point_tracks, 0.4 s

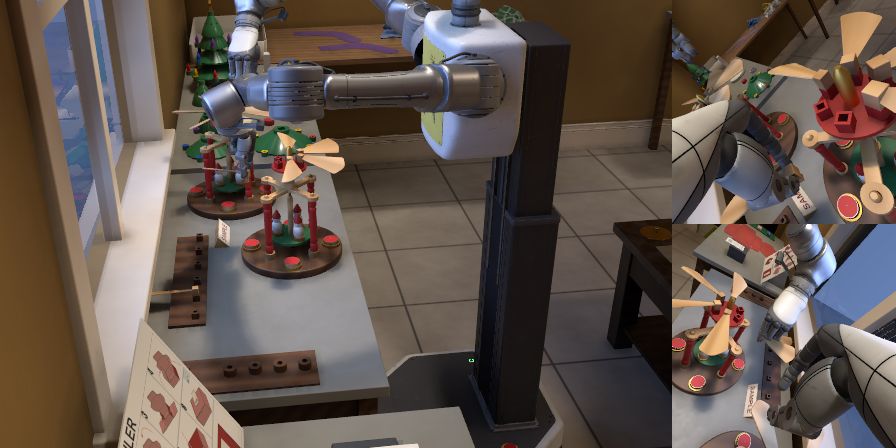R -223 -354 2066, 2 89 46, -23 46 -86, 10, tips 16 32 134, 17 69 136, 7 47 80, -11 44 71. L -219 -131 1939, -3 88 48, -18 46 -87, 2, tips 16 -37 134, 18 -63 135, 7 -48 68, -11 -47 60. Base. Camera 1015, -2 -89 -47
0: (245.2, 39.3, 2.010)
1: (250.5, 83.8, 2.078)
2: (246.7, 87.3, 2.053)
3: (0.016, 0.032, 0.134)
4: (0.017, 0.069, 0.136)
5: (0.007, 0.047, 0.080)
6: (-0.011, 0.044, 0.071)
10: (243.1, 122.2, 1.882)
11: (243.2, 170.6, 1.930)
12: (245.7, 167.0, 1.949)
13: (0.016, -0.037, 0.134)
14: (0.018, -0.063, 0.135)
15: (0.007, -0.048, 0.068)
16: (-0.011, -0.047, 0.060)
base: (0.000, 0.000, 0.000)

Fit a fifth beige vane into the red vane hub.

0: (245.1, 39.3, 2.010)
1: (250.4, 83.7, 2.078)
2: (246.6, 87.3, 2.053)
10: (267.6, 94.8, 1.856)
11: (266.0, 144.2, 1.905)
12: (269.5, 141.2, 1.922)
13: (0.017, -0.048, 0.131)
14: (0.019, -0.053, 0.132)
